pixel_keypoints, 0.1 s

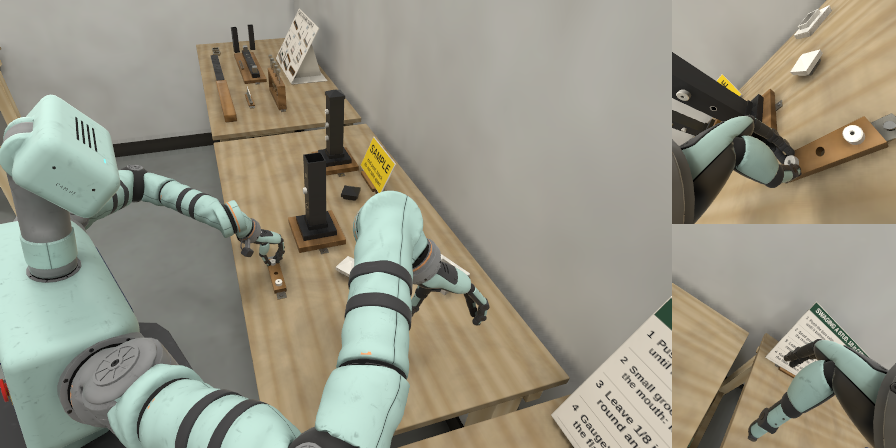R 159 134 671, 0 79 62, 100 2 -1, 81, tips 13 -10 103, 18 89 104, 3 90 105. L -170 98 1211, -1 79 61, -80 36 -48, 11, tips 13 -26 104, 17 -50 105, 3 -50 105. Base. Camera 850, 1 -79 -61

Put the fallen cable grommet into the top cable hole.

R618543500t500500500 L433500499434554501440550497t501488496i500507497m501505498 B500500500
